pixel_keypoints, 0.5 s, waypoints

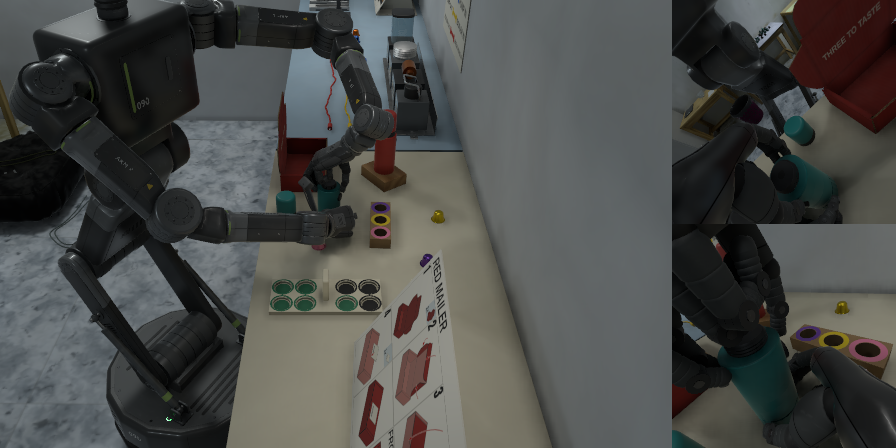R -15 -15 1576, -27 7 96, 94 -21 28, 51, tips 15 14 124, 24 80 125, 6 79 125, -10 43 56, -22 42 51. L -18 -95 1523, -1 79 61, 99 10 -12, 51, tips 15 -13 124, 24 -80 126, 6 -79 125, -10 -41 57, -22 -41 52. Base. Camera 1778, 0 -79 -61

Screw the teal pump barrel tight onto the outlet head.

R506484500483493501503487498t502535491i498480496m499481495r500500500l500500500 L492380500496451490488433512t501481497i499510499m500510498r500499499l500500500 B499500500
